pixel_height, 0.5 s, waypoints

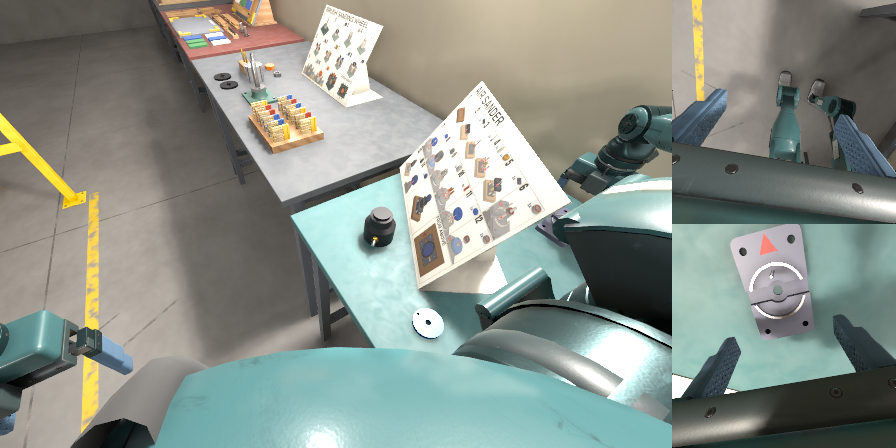R 546 450 444, 1 100 -2, 54 -2 -84, 95. L -318 373 71, 0 100 -1, 87 0 50, 110. Base. Head -30 48. Camera 526, 0 74 67, 100 0 0

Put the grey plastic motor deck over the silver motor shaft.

R557228015500501500500 L065390154 B500500500
